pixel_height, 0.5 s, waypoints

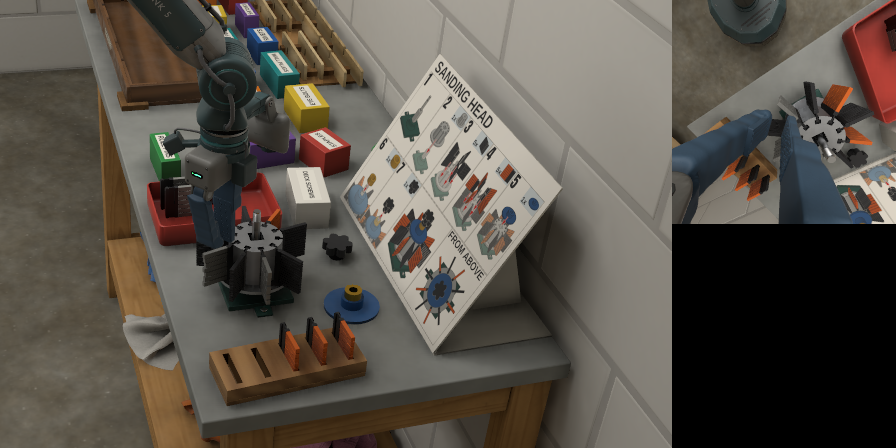R -92 863 1252, 0 100 0, 51 0 86, 17. Camera 993, 5 55 83, 100 -8 0

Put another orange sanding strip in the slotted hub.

R297309116499571500500
